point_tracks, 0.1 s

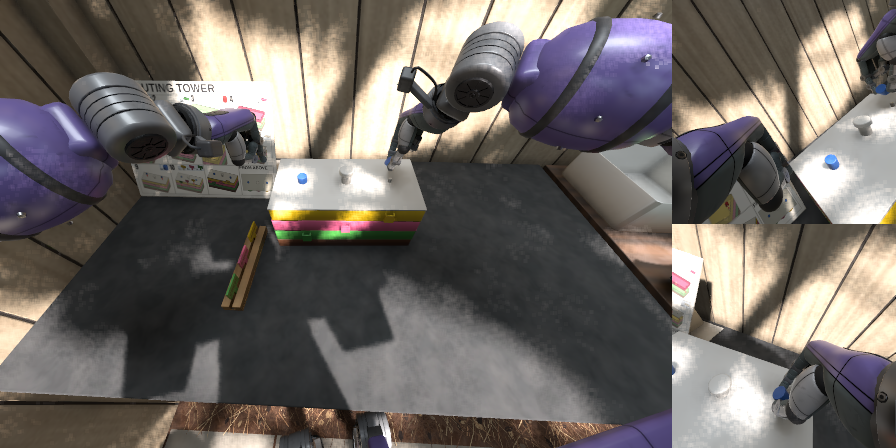R 119 -135 478, -28 66 70, 10 -71 70, 7, tips 15 31 124, 16 61 125, 7 44 63, -10 42 56. L -152 -135 454, 18 37 91, -27 91 -31, 0, tips 21 -44 80, 17 -48 125, 6 -44 74, -10 -40 66. Base. Camera 479, 0 -63 -78
0: (421.7, 101.4, 0.394)
1: (391.2, 162.9, 0.469)
2: (390.3, 156.6, 0.488)
3: (0.015, 0.031, 0.124)
4: (0.016, 0.061, 0.125)
5: (0.007, 0.044, 0.063)
6: (-0.010, 0.042, 0.056)
10: (221.8, 107.0, 0.345)
11: (258.0, 160.7, 0.451)
12: (261.7, 152.6, 0.457)
13: (0.021, -0.044, 0.080)
14: (0.017, -0.048, 0.125)
15: (0.006, -0.044, 0.074)
16: (-0.010, -0.040, 0.066)
base: (0.000, 0.000, 0.000)

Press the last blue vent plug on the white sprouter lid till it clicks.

0: (431.1, 106.5, 0.400)
1: (392.4, 163.2, 0.472)
2: (391.4, 158.5, 0.486)
3: (0.017, 0.048, 0.118)
4: (0.018, 0.045, 0.119)
10: (227.6, 106.1, 0.345)
11: (262.5, 160.0, 0.451)
12: (266.1, 151.9, 0.457)
14: (0.017, -0.047, 0.125)
15: (0.006, -0.043, 0.075)
